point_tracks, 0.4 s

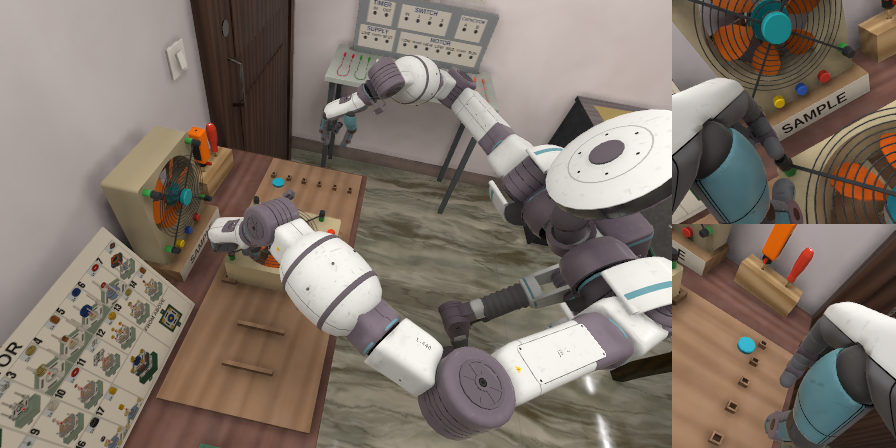R -2 -265 1149, -11 65 75, -98 -21 4, 18, tips 21 32 154, 22 86 156, 9 54 93. L -247 71 902, -8 55 83, 96 26 -8, 13, tips 24 -34 133, 26 -82 136, 9 -54 92. Base. Camera 1697, 11 -66 -74
0: (338.8, 106.4, 1.059)
1: (340.3, 141.2, 1.148)
2: (328.7, 138.9, 1.150)
3: (0.021, 0.032, 0.154)
4: (0.022, 0.086, 0.156)
5: (0.009, 0.054, 0.093)
10: (228.5, 224.9, 0.802)
11: (242.7, 253.0, 0.900)
12: (230.3, 249.5, 0.903)
13: (0.024, -0.034, 0.133)
14: (0.026, -0.082, 0.136)
15: (0.009, -0.054, 0.092)
base: (0.000, 0.000, 0.000)

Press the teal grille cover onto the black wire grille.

0: (338.8, 106.4, 1.059)
1: (350.6, 143.4, 1.147)
2: (318.5, 136.8, 1.151)
3: (0.022, -0.014, 0.152)
4: (0.022, 0.129, 0.153)
10: (228.5, 224.8, 0.802)
11: (242.7, 252.9, 0.900)
12: (230.3, 249.4, 0.903)
14: (0.025, -0.082, 0.136)
